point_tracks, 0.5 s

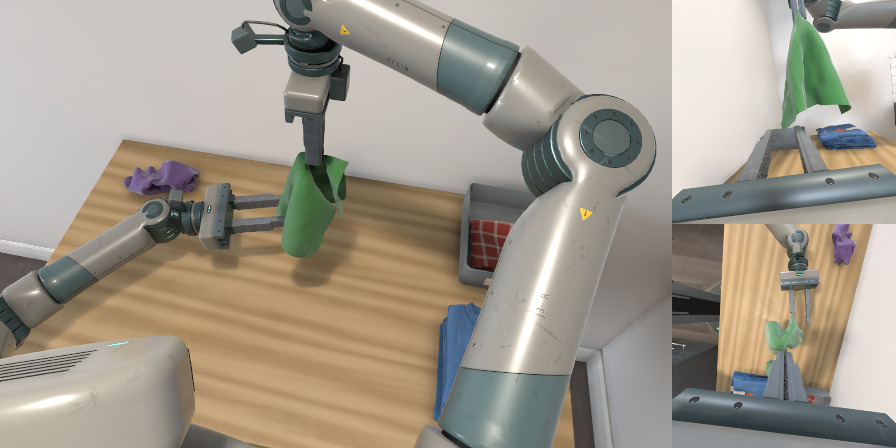R -32 -105 759, -3 58 81, 18 -80 58, 3. L -91 -27 976, 99 -8 -6, 3 81 -58, 39. Base. Camera 961, 2 -58 -81
0: (312.9, 90.0, 0.661)
1: (312.0, 158.7, 0.752)
2: (315.1, 148.0, 0.765)
10: (227.7, 214.2, 0.984)
11: (287.8, 221.6, 0.959)
12: (288.6, 197.4, 0.993)
base: (0.000, 0.000, 0.000)

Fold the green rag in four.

0: (312.6, 90.1, 0.662)
1: (311.7, 159.3, 0.752)
2: (315.0, 147.7, 0.766)
10: (246.2, 212.6, 0.979)
11: (307.1, 219.1, 0.955)
12: (307.3, 196.5, 0.987)
